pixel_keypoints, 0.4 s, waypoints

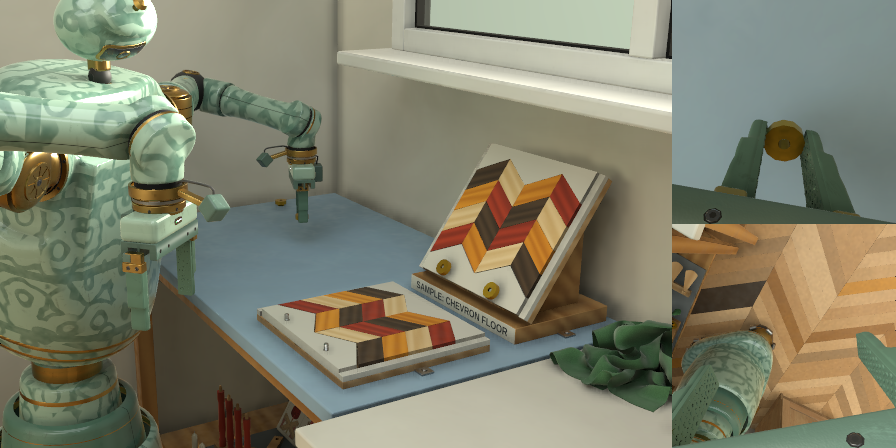R -212 96 1117, 0 96 29, -29 27 -92, 110. L -75 -20 2001, 0 96 29, -14 -29 95, 28. Base. Camera 628, 0 -96 -29

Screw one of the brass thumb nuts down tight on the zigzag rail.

R324475500 L477430426475510426479518429
